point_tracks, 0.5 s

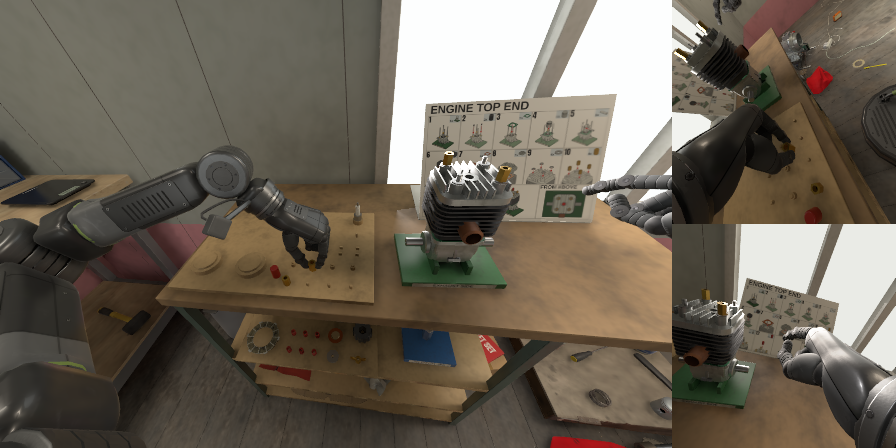R 376 9 310, -25 35 90, 27 -87 42, 0, tips 33 78 94, 29 110 121, 5 40 64, -10 38 59, -22 37 55. L -45 76 441, 8 77 63, -100 3 8, 3, tips 15 -32 124, 16 -56 126, 6 -45 63, -10 -42 56, -22 -42 51. Base. Head 25 30. Camera 411, -8 -77 -64
0: (786.9, 185.6, 0.202)
1: (608.9, 235.8, 0.306)
2: (605.5, 223.0, 0.314)
3: (0.033, 0.078, 0.094)
4: (0.029, 0.110, 0.121)
5: (0.005, 0.040, 0.064)
6: (-0.010, 0.038, 0.059)
7: (-0.022, 0.037, 0.055)
10: (301.9, 213.3, 0.365)
11: (306.5, 261.9, 0.442)
12: (318.0, 261.7, 0.440)
13: (0.015, -0.032, 0.124)
14: (0.016, -0.056, 0.126)
15: (0.006, -0.045, 0.063)
16: (-0.010, -0.042, 0.056)
17: (-0.022, -0.042, 0.051)
base: (0.000, 0.000, 0.000)
head: (0.435, 0.525)

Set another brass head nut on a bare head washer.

0: (786.7, 185.8, 0.202)
1: (609.0, 235.8, 0.306)
2: (605.6, 223.1, 0.314)
3: (0.032, 0.078, 0.094)
6: (-0.010, 0.037, 0.059)
10: (344.1, 167.1, 0.334)
11: (342.0, 229.5, 0.408)
12: (352.2, 226.1, 0.413)
13: (0.017, -0.047, 0.120)
14: (0.019, -0.041, 0.120)
16: (-0.010, -0.044, 0.055)
17: (-0.021, -0.041, 0.051)
base: (0.000, 0.000, -0.001)
